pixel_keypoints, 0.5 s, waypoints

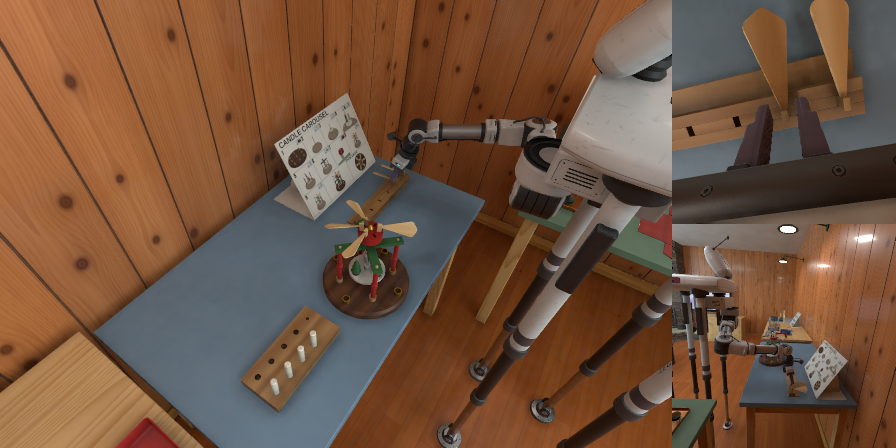R 223 -180 1468, -21 57 80, 58 -59 57, 24. Base. Camera 990, 0 -70 -72

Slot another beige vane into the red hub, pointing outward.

R569395502556431506559427497 B500500500
